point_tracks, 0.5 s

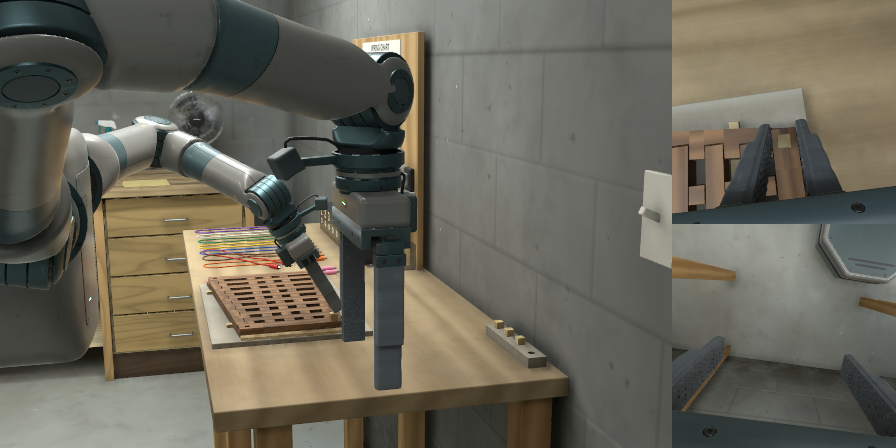R 33 127 835, 1 98 19, -21 -19 96, 128. L -2 160 1691, 50 82 27, 21 19 -96, 27. Base. Camera 550, -1 -98 -19
0: (367.7, 232.9, 0.811)
1: (388.1, 376.7, 0.764)
2: (351.5, 327.3, 0.906)
10: (303.6, 253.9, 1.658)
11: (336.3, 305.0, 1.668)
12: (331.4, 298.6, 1.713)
base: (0.000, 0.000, 0.000)

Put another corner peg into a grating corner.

0: (368.4, 233.4, 0.811)
1: (389.0, 377.3, 0.763)
2: (352.2, 327.7, 0.905)
10: (375.2, 247.1, 1.640)
11: (407.7, 298.7, 1.650)
12: (400.9, 292.5, 1.695)
